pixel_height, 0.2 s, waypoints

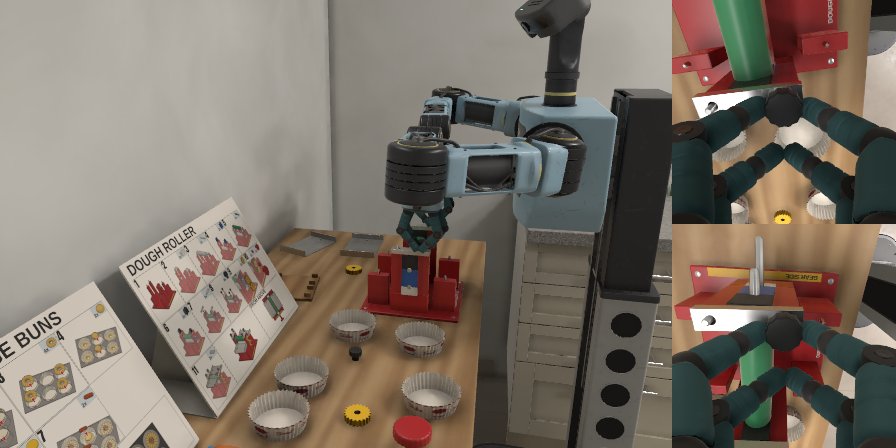R 224 433 1309, 1 100 0, 98 -1 -20, 19, tips 19 -17 130, 19 18 131, -19 7 127, -19 -5 127. L 175 433 1144, 0 100 0, 91 0 -40, 19, tips 18 17 131, 19 -18 131, -19 -7 127, -19 7 128. Base. Camera 612, -1 32 95, 100 2 0

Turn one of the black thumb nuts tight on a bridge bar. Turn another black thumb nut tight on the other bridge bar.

R426218180501577501485t500508498i500484495m500497499r500502499 L416242179500578500485t500495499i500510497m500498501r500502501 B500500500
